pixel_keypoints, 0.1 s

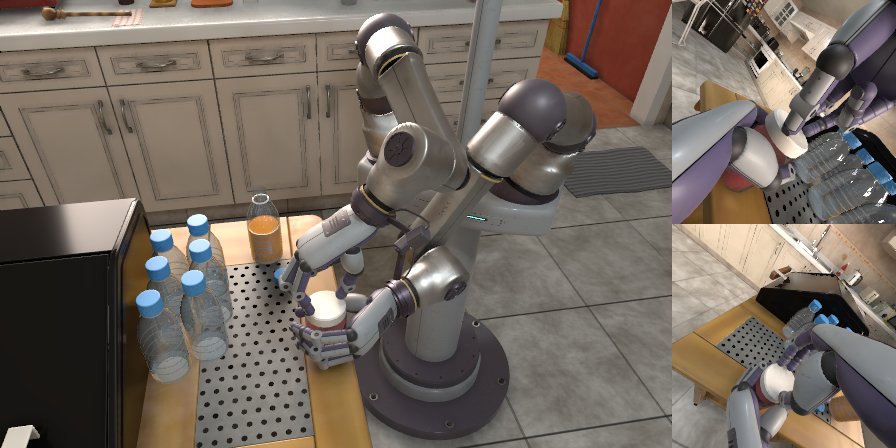R -11 112 748, 0 79 61, -98 12 -15, 36, tips 3 31 135, 25 82 138, 6 85 137, -11 27 73. L -55 153 792, -98 2 18, 13 -65 75, 17, tips 16 -32 135, 24 -67 136, 6 -63 134, -14 -71 132. Camera 1491, -1 -78 -62

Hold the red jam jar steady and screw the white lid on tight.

R489509496515600498467609498t512484502i501506501m500503501r500501512 L541648504466640494464656509t502479494i500511496m500506496r499503499
